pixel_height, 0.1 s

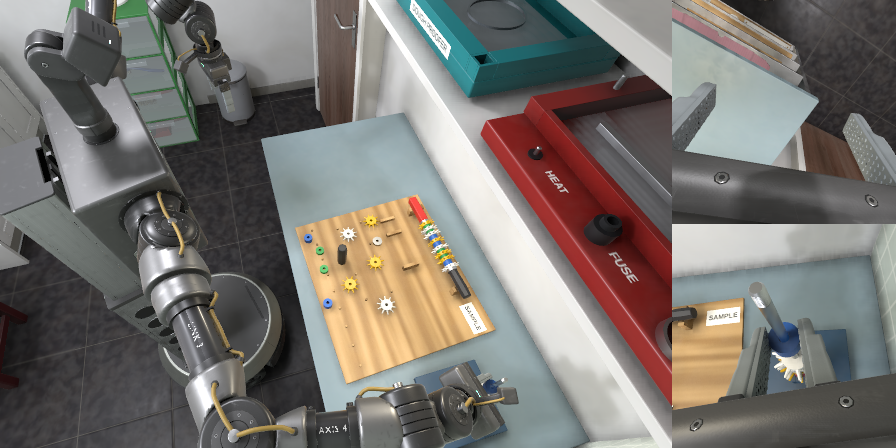R 311 778 132, 69 65 32, 42 0 -91, 25. L -321 683 887, 0 100 0, -54 0 84, 110. Base. Camera 1017, 1 83 55, 100 -1 0

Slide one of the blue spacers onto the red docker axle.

R484389203500500500475 L221095334 B500500500
